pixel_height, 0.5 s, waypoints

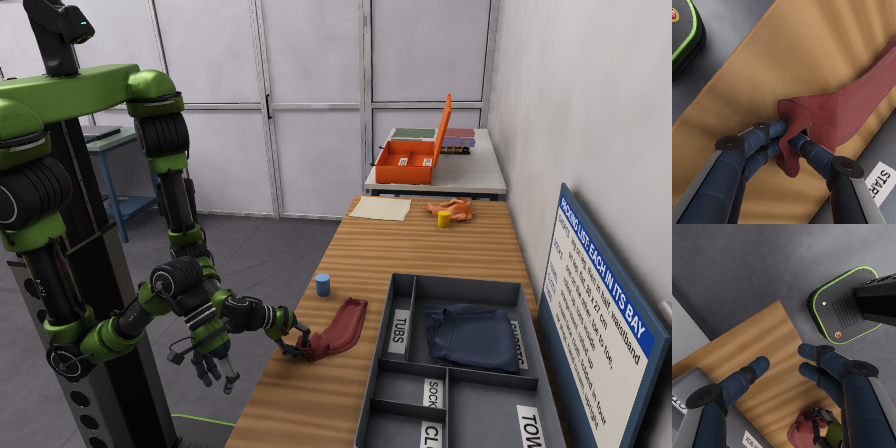R -269 657 666, 0 100 0, -79 0 62, 30, tips 0 -24 145, 12 23 147, -12 23 146. L -138 826 956, 40 90 17, 82 -44 37, 1, tips 0 12 147, 12 -6 147, -12 -6 148. Base. Camera 849, -2 42 91, 100 5 0

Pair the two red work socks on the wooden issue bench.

R219381192t500500500i500501500m500501500 L301345027495500512499t500470483i500521489m500522488 B500500500
